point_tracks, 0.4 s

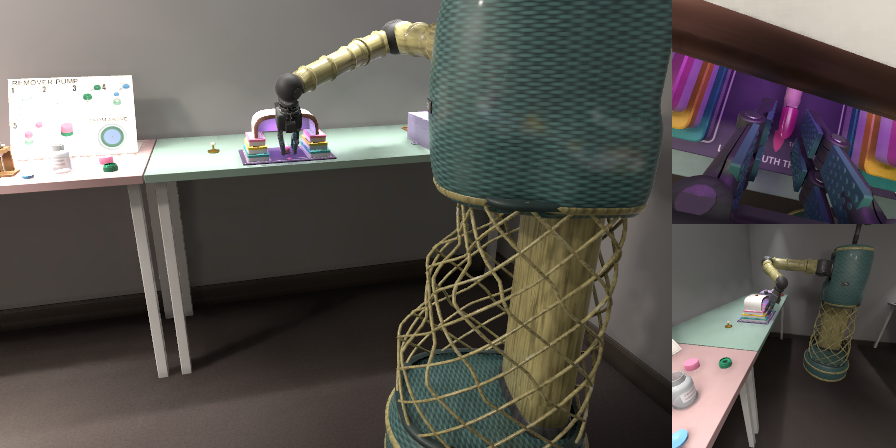R -163 -265 1768, -8 68 73, 97 -11 20, 26. Base. Camera 1233, -1 -93 -36
0: (287.7, 116.3, 1.680)
1: (280.6, 145.9, 1.763)
2: (293.9, 144.8, 1.773)
base: (0.000, 0.000, 0.000)

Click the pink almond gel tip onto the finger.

0: (288.0, 117.7, 1.682)
1: (280.8, 147.2, 1.765)
2: (294.1, 146.1, 1.774)
